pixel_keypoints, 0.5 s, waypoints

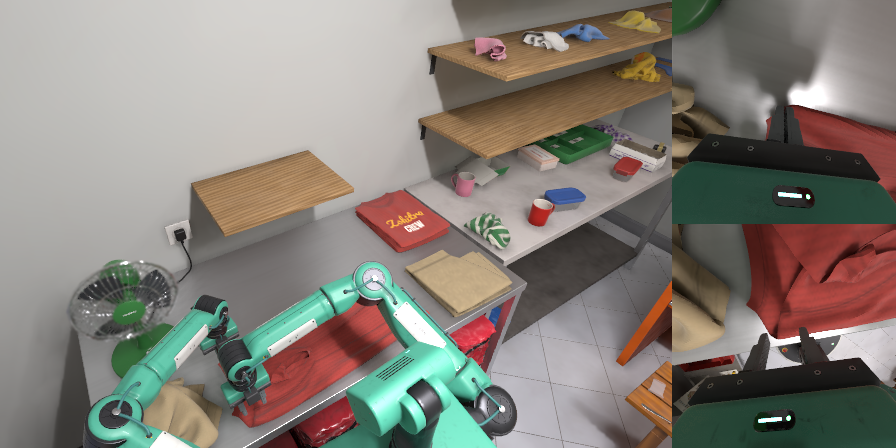R -217 474 1109, 6 77 64, 83 -39 39, 44. L -343 398 1277, -1 79 61, 79 -37 49, 2. Base. Camera 1974, 1 -79 -61

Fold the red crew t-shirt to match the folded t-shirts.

R407744514405789513427769513 L380657501389692499385696502 B500500500
